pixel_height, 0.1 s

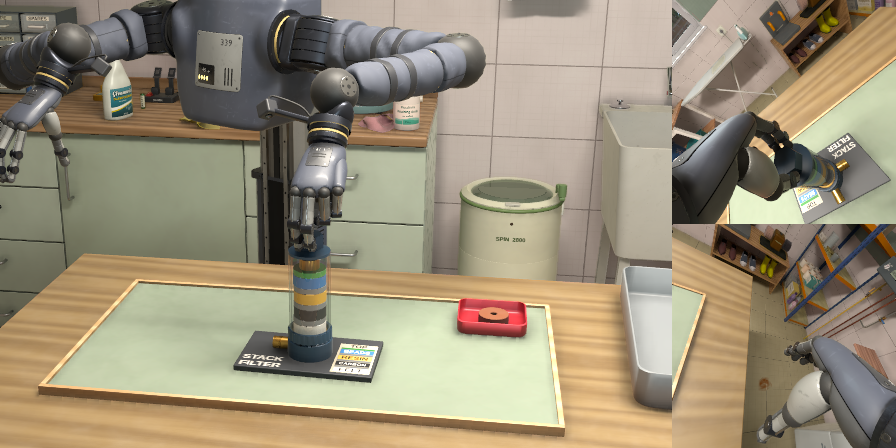R -509 452 1603, 0 100 0, -58 0 -81, 96, tips 15 -12 123, 21 106 124, 4 106 125, -13 107 122, -28 104 102. L -39 485 1348, 0 100 0, 23 0 97, 29, tips 15 -24 124, 25 -69 125, 5 -68 126, -10 -40 57, -21 -40 52. Base. Camera 693, 0 33 95, 100 0 0

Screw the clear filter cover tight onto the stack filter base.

R036166241500500500500 L309236208501542500485t503460483i497523492m500521491r500500499l500500500 B500500500
